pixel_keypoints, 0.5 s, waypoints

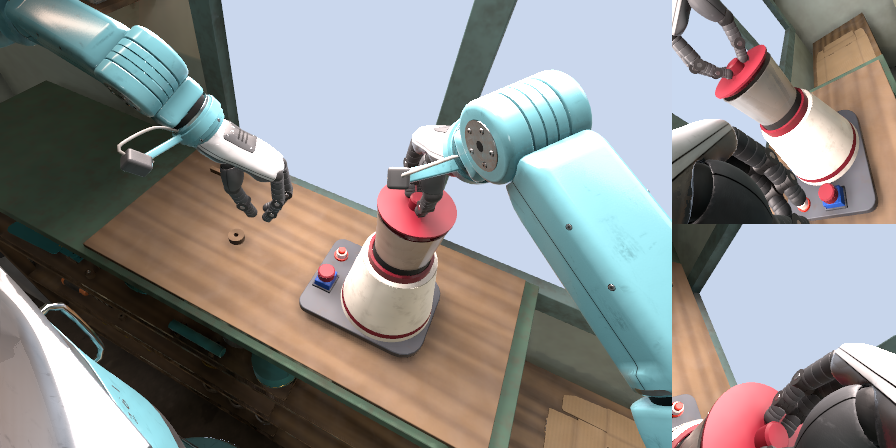R 108 -34 510, -5 61 79, -6 -79 61, 17, tips 15 30 124, 24 61 125, 7 62 125. L -108 -20 559, -6 65 76, -100 0 -8, 6, tips 15 -36 124, 24 -58 125, 6 -57 125. Base. Camera 657, 7 -64 -76

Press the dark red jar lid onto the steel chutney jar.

R604354509582474517579455498t501511497i499495499m500494498 L414376500412477500435477500t500500500i500500501m500500500 B500500500
